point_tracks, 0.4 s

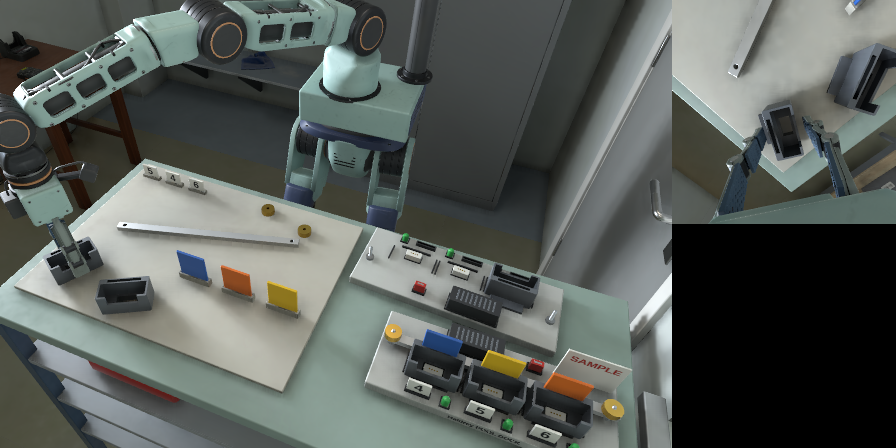R -486 54 898, -4 71 70, 65 56 -52, 66. Base. Camera 1616, 5 -72 -70
0: (45.3, 204.5, 0.813)
1: (61.3, 239.2, 0.920)
2: (78.5, 266.8, 0.876)
base: (0.000, 0.000, 0.000)

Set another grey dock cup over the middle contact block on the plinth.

0: (46.5, 206.7, 0.817)
1: (62.2, 241.1, 0.924)
2: (79.4, 268.6, 0.879)
